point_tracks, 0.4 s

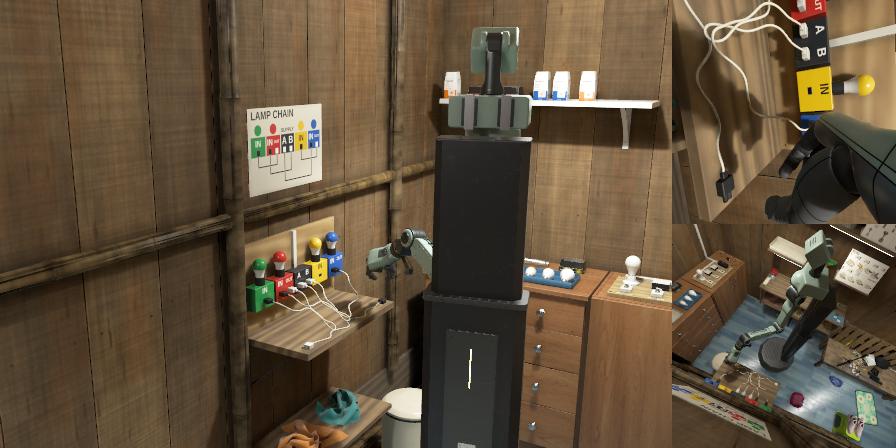R 165 196 2442, 11 58 80, -99 -4 16, 14, tips 20 33 149, 20 80 150, 8 52 89, -13 48 80. Base. Camera 843, 0 -97 -22
0: (377.9, 258.5, 2.346)
1: (384.5, 276.3, 2.439)
2: (375.2, 275.9, 2.445)
3: (0.020, 0.033, 0.149)
4: (0.020, 0.080, 0.150)
5: (0.008, 0.052, 0.089)
6: (-0.013, 0.048, 0.080)
base: (0.000, 0.000, 0.000)

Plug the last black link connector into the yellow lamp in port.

0: (373.9, 266.5, 2.361)
1: (386.2, 284.7, 2.445)
2: (377.5, 283.5, 2.459)
5: (0.008, 0.052, 0.090)
